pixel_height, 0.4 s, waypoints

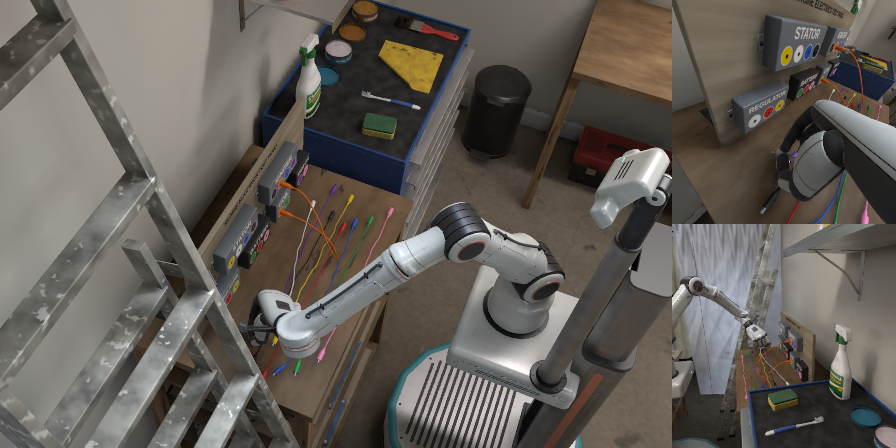R -121 1686 968, -39 92 2, 1 -1 100, 0, tips 25 51 154, 27 77 157, 9 64 89, -14 61 80, -31 60 72. Base. Camera 1737, 4 79 61, 100 -5 0

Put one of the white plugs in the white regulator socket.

R255326070481536498500t501511495i502490495m500500500r500500500l501500500 B500500500
